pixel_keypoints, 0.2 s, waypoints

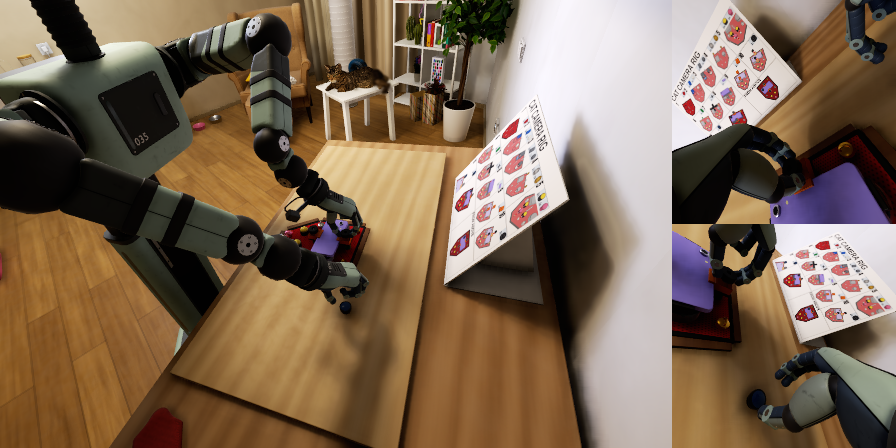R 16 142 629, 11 74 67, 93 -31 20, 35, tips 13 16 105, 20 63 105, 5 63 105, -8 34 55. L 22 20 757, 12 74 67, -99 7 9, 16, tips 14 -25 104, 20 -54 105, 5 -55 105, -8 -35 51. Base. Camera 590, -11 -74 -66

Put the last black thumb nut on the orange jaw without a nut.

R502544503496610504519597502t500500500i500500500r500500500 L504452501505510504513512498t501478492i499510497m499512495r500500499 B500500500
